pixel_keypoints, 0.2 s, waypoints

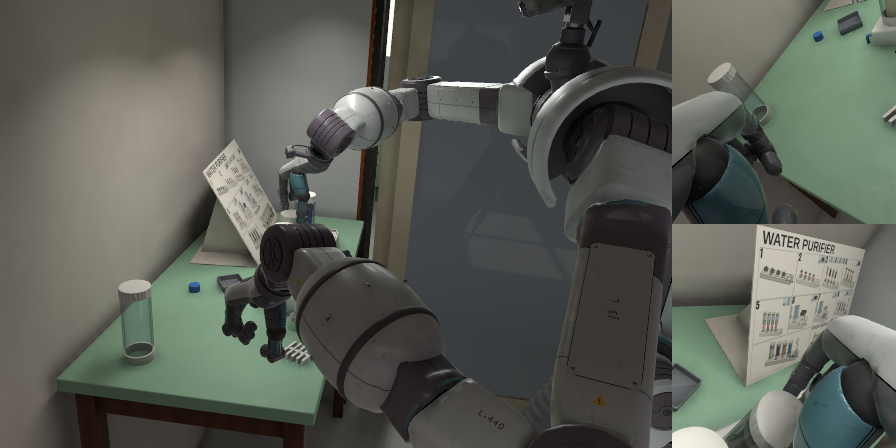R -105 -27 1393, -7 94 34, -52 -32 79, 36, tips 22 20 153, 22 96 155, 9 56 78. L -136 211 939, -6 94 34, 74 27 -62, 18, tips 24 -31 133, 25 -86 136, 9 -54 93. Base. Camera 663, 6 -94 -34

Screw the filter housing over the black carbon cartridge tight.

R459412500466488502448477498t500499500i500500500m500500500 L418591500426695498410679502t500500500i500501499m500500500 B500500500
